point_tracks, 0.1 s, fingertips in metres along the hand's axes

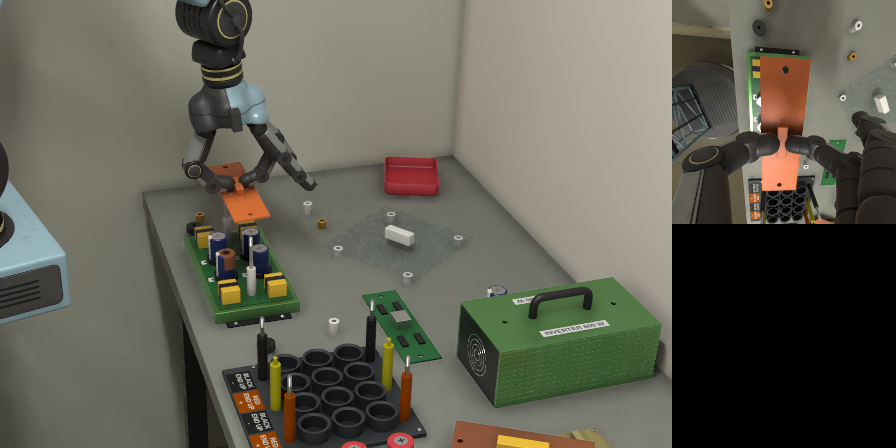R -149 -57 1716, 8 86 50, 95 -22 22, 5, tips 0 -17 157, 30 97 175, 0 11 159, -30 103 173. Base. Camera 922, 2 -88 -47
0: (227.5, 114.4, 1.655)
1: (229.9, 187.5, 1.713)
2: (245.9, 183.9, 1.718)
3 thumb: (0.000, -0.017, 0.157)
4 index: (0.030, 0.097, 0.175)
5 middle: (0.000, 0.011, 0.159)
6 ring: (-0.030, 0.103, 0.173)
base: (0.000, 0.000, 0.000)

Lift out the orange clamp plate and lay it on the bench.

0: (230.2, 95.9, 1.675)
1: (234.0, 168.3, 1.733)
2: (246.2, 165.2, 1.739)
3 thumb: (0.000, -0.002, 0.149)
4 index: (0.030, 0.094, 0.176)
5 middle: (0.000, -0.013, 0.144)
6 ring: (-0.030, 0.107, 0.170)
